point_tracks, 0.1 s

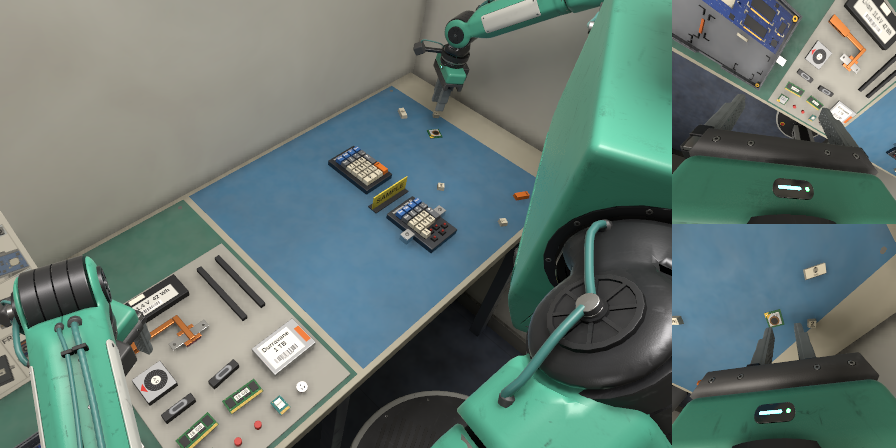R 271 -323 1419, -15 65 75, -12 -76 64, 30. L -289 209 703, -5 65 76, 39 -69 62, 110. Base. Camera 943, 6 -65 -76
0: (451.4, 61.3, 1.330)
1: (439.7, 106.8, 1.404)
2: (435.2, 95.2, 1.435)
10: (87.8, 338.2, 0.612)
11: (144.8, 341.9, 0.743)
12: (81.2, 428.5, 0.663)
base: (0.000, 0.000, 0.000)

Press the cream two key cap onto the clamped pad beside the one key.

0: (450.5, 58.1, 1.373)
1: (438.5, 102.3, 1.447)
2: (435.5, 91.1, 1.479)
10: (87.7, 338.3, 0.612)
11: (144.7, 342.0, 0.743)
12: (81.1, 428.6, 0.663)
